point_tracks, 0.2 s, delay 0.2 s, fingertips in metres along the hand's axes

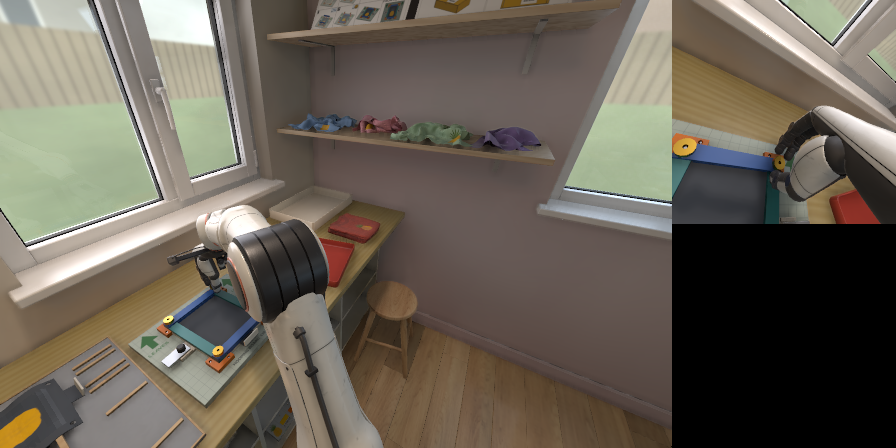R -402 195 850, -1 88 48, -65 -37 66, 30, tips 22 41 177, 34 92 178, 9 92 178, -14 57 93, -31 56 84. Base. Camera 1452, 0 -87 -49
0: (204.1, 252.1, 0.792)
1: (215.4, 286.2, 0.833)
2: (210.2, 278.3, 0.866)
3 thumb: (0.022, 0.041, 0.177)
4 index: (0.034, 0.092, 0.178)
5 middle: (0.009, 0.092, 0.178)
6 ring: (-0.014, 0.057, 0.093)
7 little: (-0.031, 0.056, 0.084)
base: (0.000, 0.000, 0.000)

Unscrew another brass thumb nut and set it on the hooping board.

0: (203.0, 252.5, 0.790)
1: (212.0, 287.4, 0.828)
2: (212.4, 277.5, 0.869)
7 little: (-0.030, 0.056, 0.084)
